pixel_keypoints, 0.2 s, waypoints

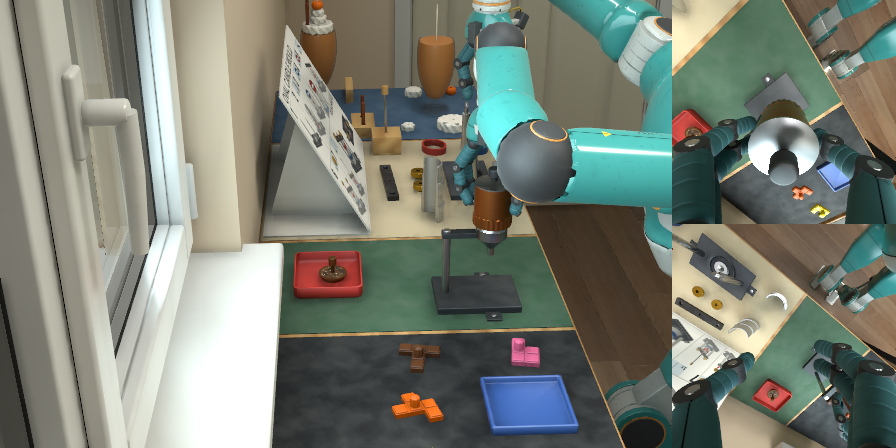R 249 -210 1663, 2 89 46, 66 33 -67, 65, tips 0 -41 146, 12 41 147, -12 41 147. L 236 -38 1511, 2 89 45, 78 27 -56, 59, tips 0 39 146, 12 -38 146, -12 -36 146. Base. Camera 836, -2 -89 -46

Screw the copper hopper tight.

R652204500628299501669319499t500500500i500500500m500500500 L658349500682466505628455495t500501500i500500500m500499500
